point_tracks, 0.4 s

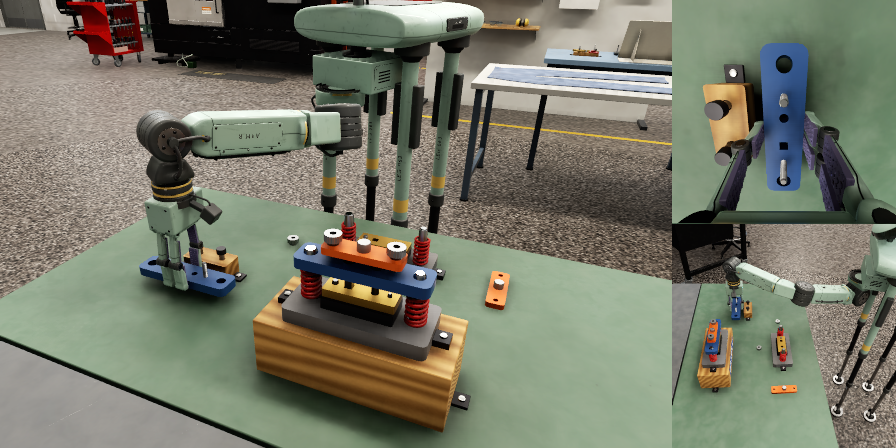R -267 82 856, -1 89 46, -39 42 -82, 45. Base. Camera 505, 1 -89 -46
0: (175.1, 208.2, 0.800)
1: (196.4, 260.0, 0.883)
2: (172.7, 278.4, 0.829)
base: (0.000, 0.000, 0.000)

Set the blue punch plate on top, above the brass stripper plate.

0: (193.6, 169.1, 0.779)
1: (212.0, 227.2, 0.857)
2: (192.1, 241.3, 0.811)
